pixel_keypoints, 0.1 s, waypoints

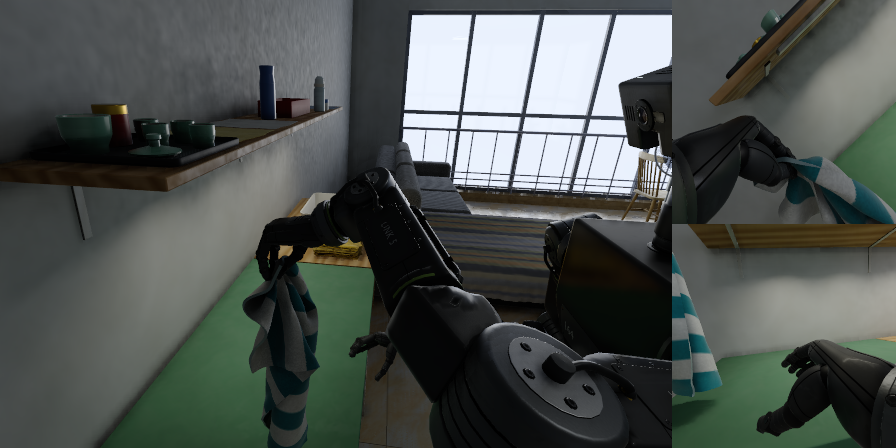R 70 332 886, -68 68 -27, -72 -55 42, 67, tips 13 0 104, 18 79 106, 3 79 105, -11 79 102, -24 80 90. L -96 69 580, -38 83 41, 89 45 -8, 0, tips 11 -30 105, 18 -42 105, 3 -43 107, -10 -38 103, -23 -40 92. Base. Camera 1500, 2 -94 -35

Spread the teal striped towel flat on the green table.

R564654498544728490518689506i500500500m500500500r500500500l500501500 L461460519440561514430555512t509455469i496527484m502517490r500500500l500500500 B500500500
